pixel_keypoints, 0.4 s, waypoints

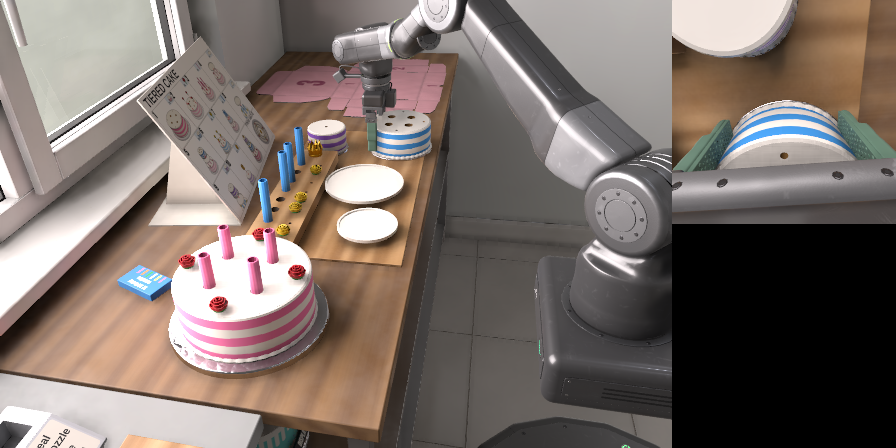R 99 -214 1408, 6 84 54, 23 -53 82, 110. Base. Camera 612, -6 -84 -53

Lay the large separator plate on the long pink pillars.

R545293497541382499549350495 B500500500
